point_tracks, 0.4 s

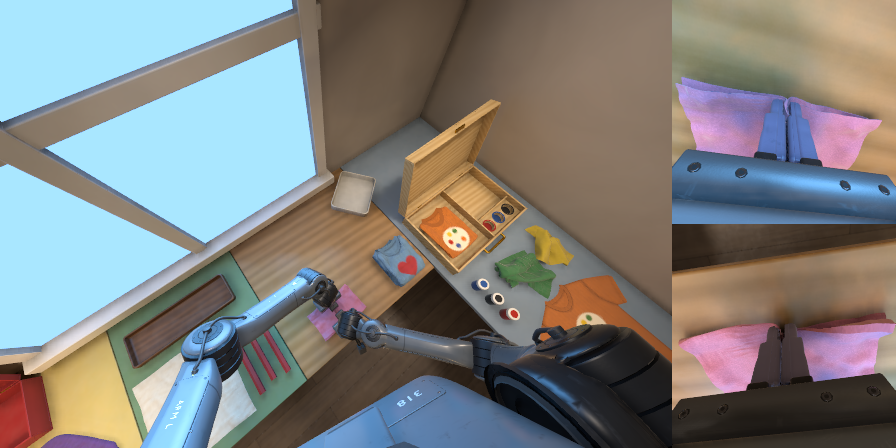R 33 379 872, -5 35 94, -76 60 -26, 5. L -27 315 899, 4 45 89, 76 -60 27, 6. Base. Head -25 67. Camera 966, 0 -40 -92
0: (346.6, 322.3, 0.760)
1: (346.0, 317.9, 0.875)
2: (341.1, 322.6, 0.869)
10: (325.9, 296.9, 0.792)
11: (330.6, 299.2, 0.903)
12: (325.7, 303.7, 0.896)
base: (0.000, 0.000, 0.000)
head: (-0.429, 1.162)

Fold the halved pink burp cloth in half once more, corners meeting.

0: (346.5, 322.5, 0.756)
1: (346.1, 318.0, 0.872)
2: (341.0, 322.9, 0.865)
10: (325.5, 296.9, 0.788)
11: (329.9, 299.8, 0.898)
12: (325.9, 303.3, 0.893)
